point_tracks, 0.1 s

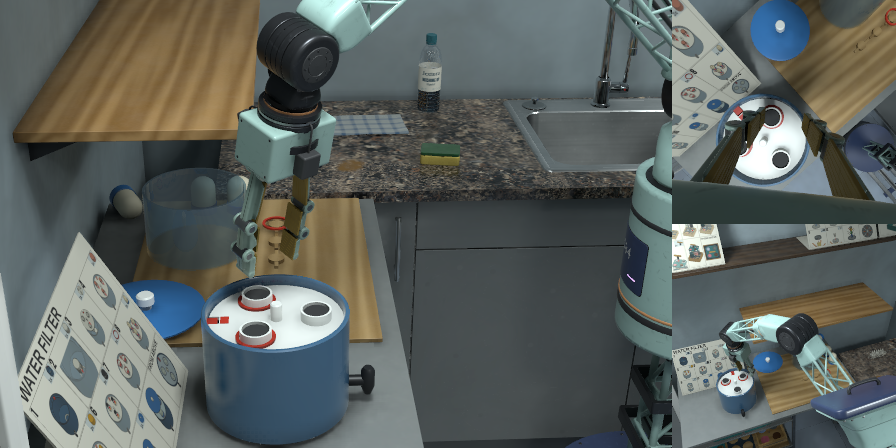R -103 42 1536, -15 81 56, 73 -29 62, 74. Camera 946, 0 -90 -45
0: (277.4, 185.3, 1.469)
1: (244.1, 259.7, 1.507)
2: (291.1, 240.7, 1.566)

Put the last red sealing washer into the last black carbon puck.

0: (295.2, 161.2, 1.497)
1: (262.9, 235.1, 1.536)
2: (307.9, 216.7, 1.595)
